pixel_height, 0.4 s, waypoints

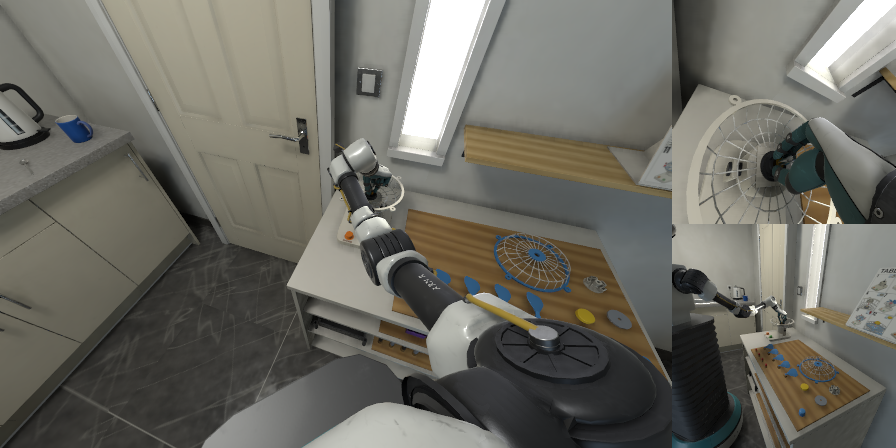R 131 558 666, 0 100 0, 69 0 73, 7, tips 16 33 124, 24 55 126, 6 55 125, -10 42 56, -22 42 51. Base. Head -26 47. Camera 705, 0 74 67, 100 -1 0

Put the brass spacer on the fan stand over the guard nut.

R371189146500500500499t500499500i500501500m500501500r500500500l500500500 B500500500
